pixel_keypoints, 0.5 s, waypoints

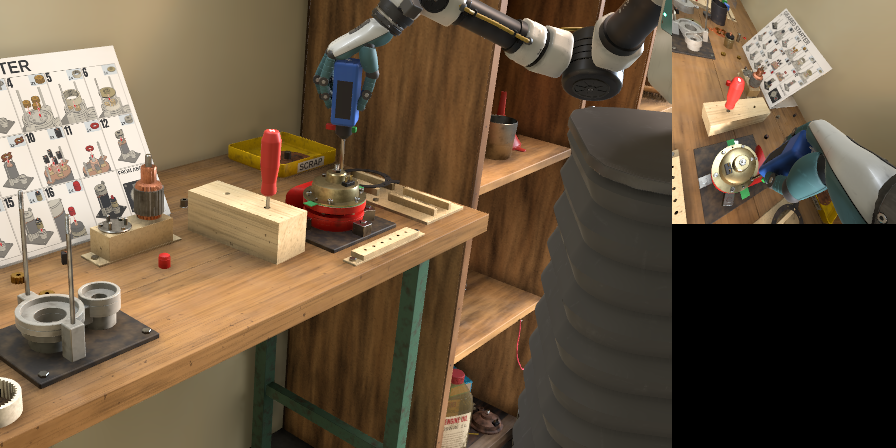R 19 -206 1410, -6 93 36, -100 -6 -1, 35, tips 24 25 124, 19 76 125, 3 74 125, -13 72 122, -28 72 109. Base. Camera 557, 7 -92 -38

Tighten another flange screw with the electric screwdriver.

R516197497523307499499305497t495532487i501480495m501492498r501493498l500500500 B500500500
